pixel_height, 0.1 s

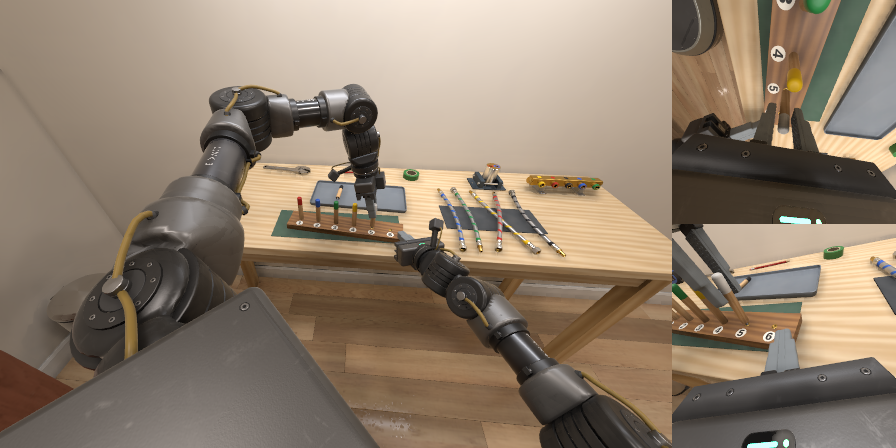R 187 501 537, -20 33 92, 98 0 21, 0. L 106 450 588, 23 97 -5, 23 -1 97, 23. Camera 535, 0 65 76, 100 0 0

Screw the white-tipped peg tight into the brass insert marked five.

R401237026498500499500 L373209085504500518500
